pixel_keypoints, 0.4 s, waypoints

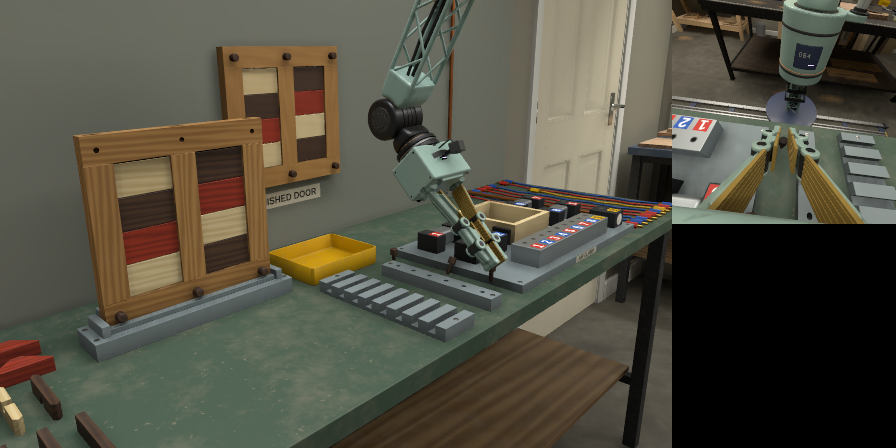R 289 58 1047, 50 82 -30, -73 21 -65, 14. Base. Camera 412, -3 -96 -28

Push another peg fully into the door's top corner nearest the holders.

R606393449619489466610489470 B500500500
